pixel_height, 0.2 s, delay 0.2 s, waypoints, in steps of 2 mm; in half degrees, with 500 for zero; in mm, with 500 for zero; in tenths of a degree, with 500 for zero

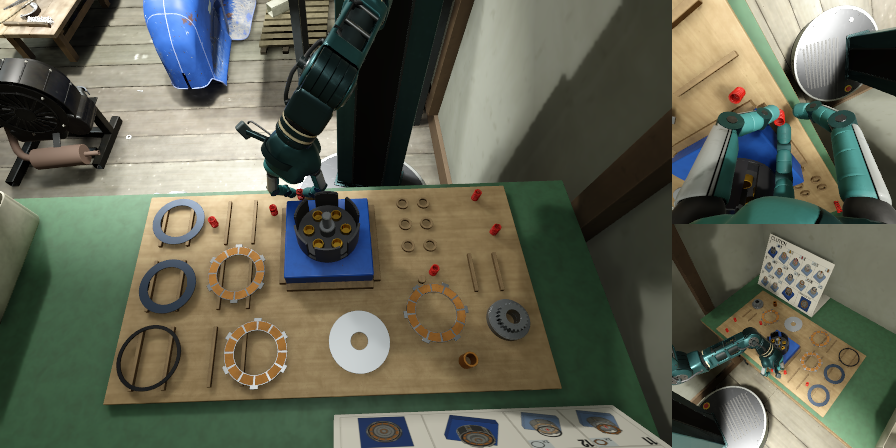R -78 584 384, -1 100 9, 84 -4 54, 18, tips 0 -15 153, 18 10 152, -14 8 152. Base. Camera 1450, -1 89 46, 100 1 0

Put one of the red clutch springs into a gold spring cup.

R296176450500501500497t500502500i500500500m502498499 B500500500
